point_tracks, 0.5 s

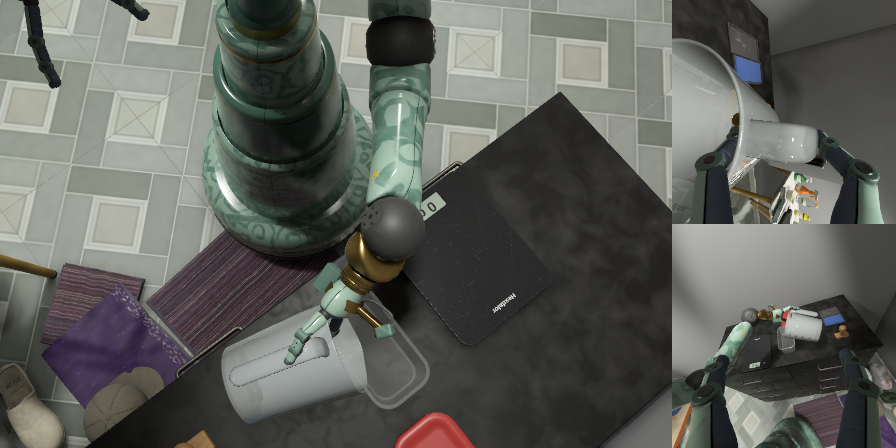R -213 -159 598, 58 76 28, -81 59 6, 83, tips 0 -50 96, 0 49 97. L -35 144 747, -55 80 22, -43 -5 -90, 40, tips 0 27 96, 0 -23 96. Camera 978, 1 -26 -97
0: (-4.0, -77.1, 0.564)
1: (139.8, 8.2, 0.595)
2: (48.3, 78.7, 0.601)
3: (0.000, -0.050, 0.096)
4: (0.000, 0.049, 0.097)
10: (363.9, 267.1, 0.721)
11: (289.6, 356.3, 0.720)
12: (315.3, 349.8, 0.774)
13: (0.000, 0.027, 0.096)
14: (0.000, -0.023, 0.096)

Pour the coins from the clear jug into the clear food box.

0: (-3.5, -77.3, 0.564)
1: (140.3, 8.1, 0.595)
2: (48.7, 78.6, 0.601)
10: (399.7, 264.1, 0.754)
11: (325.3, 345.9, 0.736)
12: (334.1, 344.6, 0.779)
13: (0.000, -0.015, 0.068)
14: (0.000, 0.023, 0.054)
